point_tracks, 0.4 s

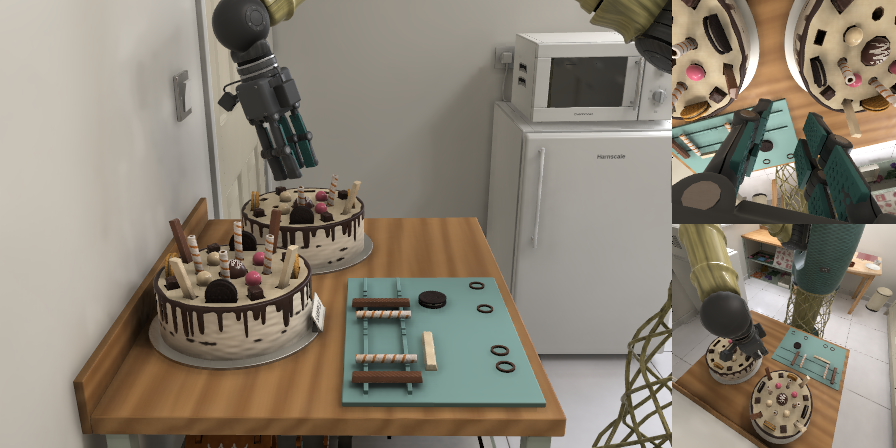R -69 -99 1115, 32 89 33, 53 -46 72, 35. Base. Camera 512, -2 -94 -35
0: (266.2, 91.6, 1.076)
1: (282.7, 168.7, 1.096)
2: (302.1, 155.4, 1.135)
base: (0.000, 0.000, 0.000)

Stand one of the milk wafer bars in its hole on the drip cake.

0: (265.4, 101.5, 0.974)
1: (295.2, 183.4, 0.989)
2: (310.7, 167.6, 1.033)
